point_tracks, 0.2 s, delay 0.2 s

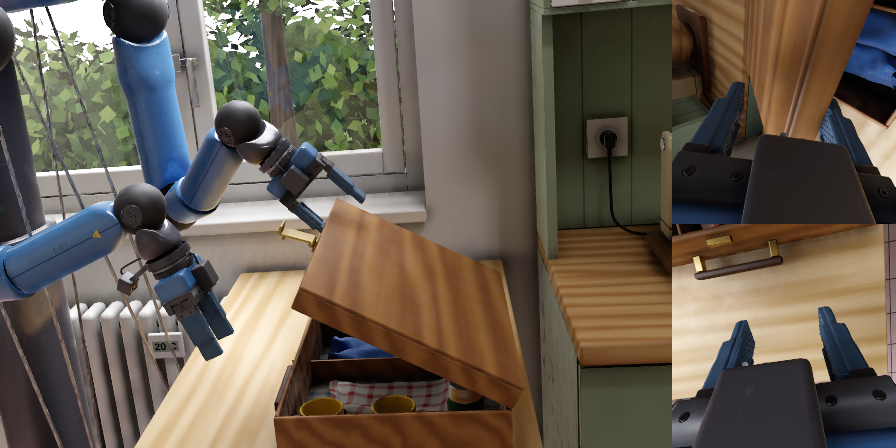R -176 171 1279, 46 86 22, -10 30 -95, 62. L 10 -18 1420, 76 65 12, -65 71 29, 71. Base. Camera 659, -10 -95 -28
0: (175.4, 269.6, 1.253)
1: (222.2, 327.1, 1.318)
2: (209.1, 350.5, 1.240)
10: (285.7, 164.5, 1.406)
11: (323.5, 231.6, 1.433)
12: (359.4, 192.5, 1.407)
base: (0.000, 0.000, 0.000)

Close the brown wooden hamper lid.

0: (175.5, 269.6, 1.253)
1: (222.3, 327.2, 1.318)
2: (209.3, 350.6, 1.240)
10: (277.3, 189.0, 1.420)
11: (314.0, 255.4, 1.447)
12: (349.8, 217.7, 1.421)
